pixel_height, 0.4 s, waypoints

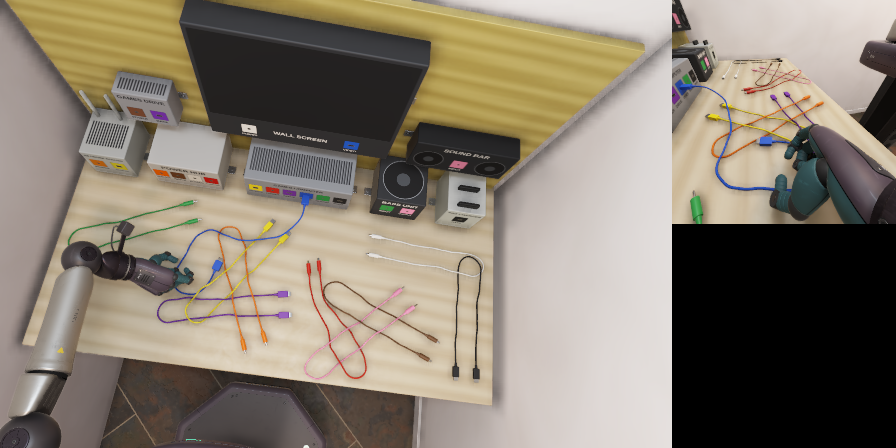R -268 1124 255, 35 82 44, 78 0 -63, 13, tips 17 27 107, 18 67 108, 6 44 74, -10 40 66, -22 39 59. Base. Camera 1158, 10 94 32, 99 -11 0

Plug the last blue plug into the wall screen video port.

R196269034500480500501t500500500i500500500m500500500r500500500l500500500 B500500500
